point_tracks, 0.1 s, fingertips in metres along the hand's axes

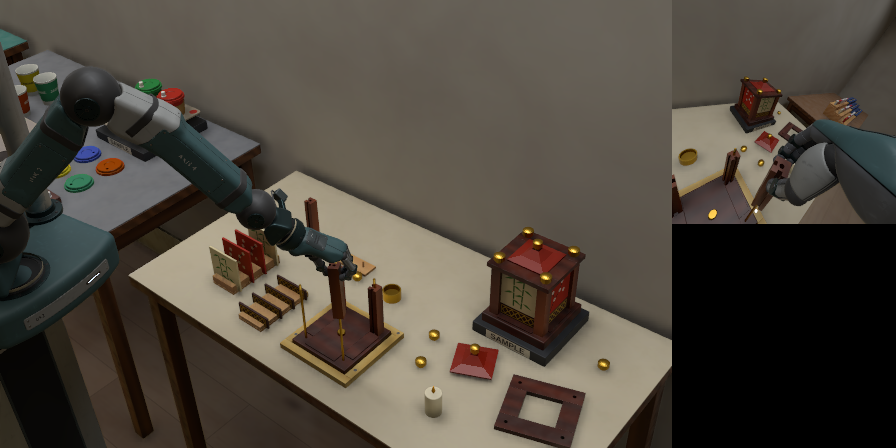R -3 96 1719, 16 60 79, 96 10 -27, 19, tips 15 30 124, 23 63 125, 7 65 125. Base. Camera 1361, -7 -81 -59
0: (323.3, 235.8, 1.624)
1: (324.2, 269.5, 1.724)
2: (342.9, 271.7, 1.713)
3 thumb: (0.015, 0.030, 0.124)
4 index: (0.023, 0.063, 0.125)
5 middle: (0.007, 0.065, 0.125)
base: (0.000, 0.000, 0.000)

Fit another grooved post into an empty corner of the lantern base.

0: (324.6, 244.5, 1.632)
1: (328.8, 277.1, 1.731)
2: (340.4, 278.8, 1.724)
3 thumb: (0.016, 0.033, 0.124)
4 index: (0.023, 0.061, 0.125)
5 middle: (0.007, 0.063, 0.124)
